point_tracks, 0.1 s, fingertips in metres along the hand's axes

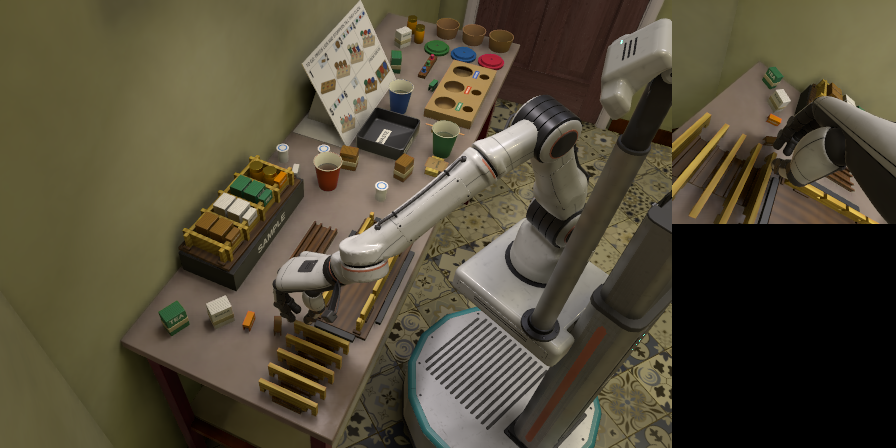R -79 202 1282, -1 66 75, -89 -34 29, 14, tips 21 49 177, 34 84 179, 8 84 178, -14 58 94, -30 56 85. Base. Camera 1188, 1 -67 -75
0: (297.5, 281.8, 1.193)
1: (306.5, 316.5, 1.277)
2: (293.0, 310.6, 1.288)
3 thumb: (0.021, 0.049, 0.177)
4 index: (0.034, 0.084, 0.179)
5 middle: (0.008, 0.084, 0.178)
6 ring: (-0.014, 0.058, 0.094)
7 little: (-0.030, 0.056, 0.085)
base: (0.000, 0.000, 0.000)

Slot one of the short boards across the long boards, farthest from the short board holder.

0: (296.9, 285.4, 1.187)
1: (307.3, 319.8, 1.272)
2: (291.2, 314.1, 1.281)
3 thumb: (0.021, 0.046, 0.176)
4 index: (0.034, 0.086, 0.178)
5 middle: (0.009, 0.087, 0.178)
